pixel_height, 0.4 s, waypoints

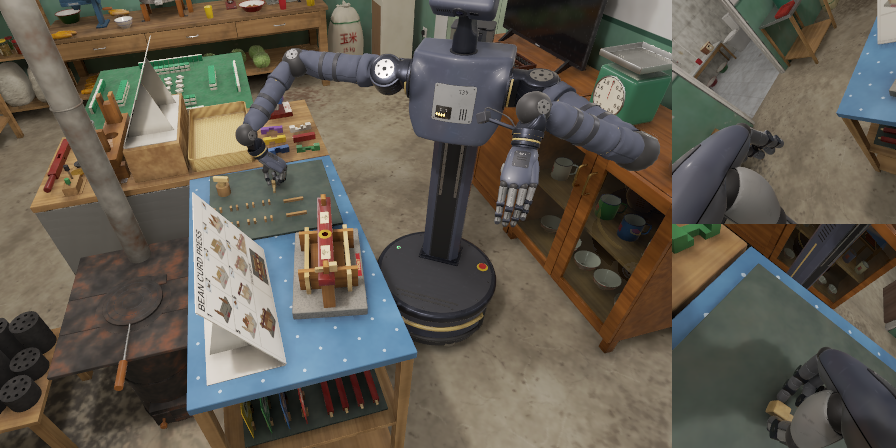R -276 928 1319, -20 98 -3, 97 20 15, 8, tips 15 30 124, 15 63 126, 6 43 74, -10 40 66, -21 39 59. L 358 660 806, 0 100 0, 38 0 93, 96, tips 15 12 123, 21 -106 124, 4 -106 125, -13 -107 122, -28 -104 102. Base. Camera 957, -3 65 75, 100 5 0

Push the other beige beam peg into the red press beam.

R273181026500500500492t500504499i500494499m500500500r500500499l500500500 L502204297 B500500500
